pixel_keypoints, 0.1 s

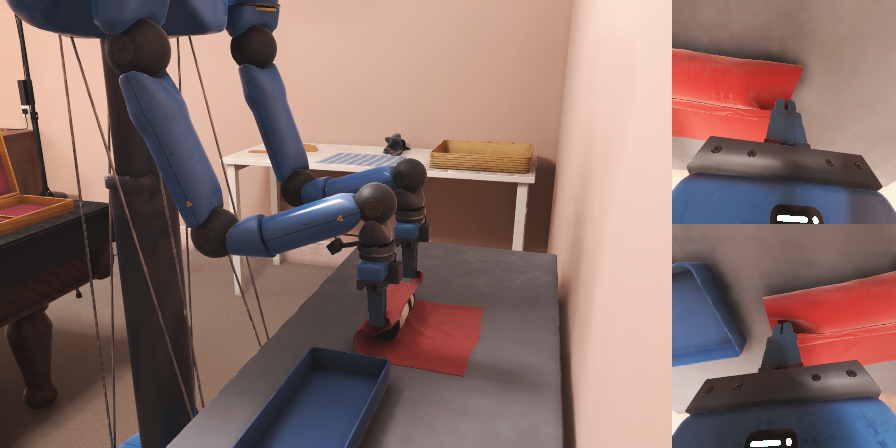R 78 178 1106, 4 96 28, 34 -27 90, 2. L 167 108 1333, 4 96 28, 35 -28 89, 3. Base. Camera 568, -1 -96 -29

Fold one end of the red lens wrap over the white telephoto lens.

R539548500535648482545628515 L573494499574564507570574494 B500500500
